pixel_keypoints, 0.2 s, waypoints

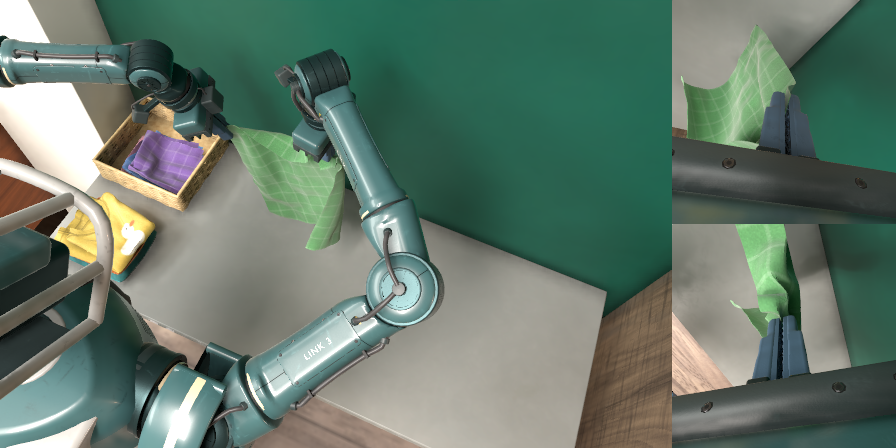R -15 -122 929, 2 35 93, 53 -79 29, 2. L -203 -170 1009, 36 33 87, -3 -93 36, 2. Base. Camera 1911, 5 -48 -88

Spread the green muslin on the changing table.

R488338500488399502492386501 L346297482383346486382358488 B500500500
